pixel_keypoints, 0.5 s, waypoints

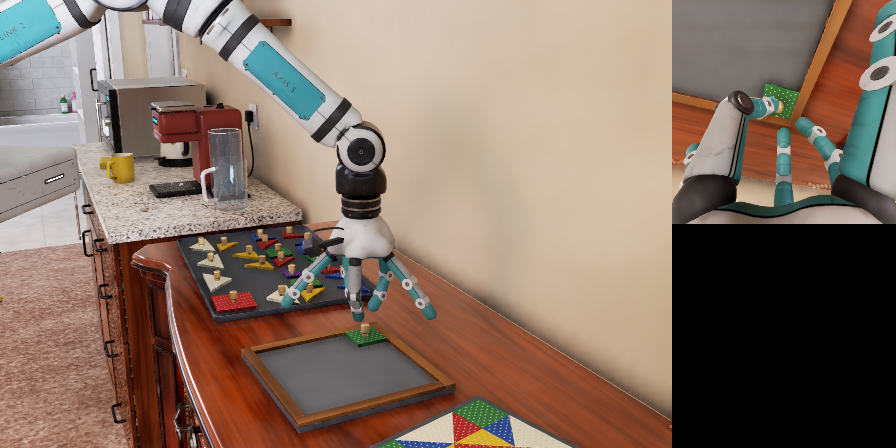R 40 128 1128, 1 96 28, 23 -27 93, 31, tips 0 -23 147, 111 -36 131, 14 19 147, -14 19 147, -110 -36 131. Camera 499, -1 -96 -28

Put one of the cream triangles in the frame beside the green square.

R452469625449575623460560621t500500500i502500499m500501500r500500499l498500498
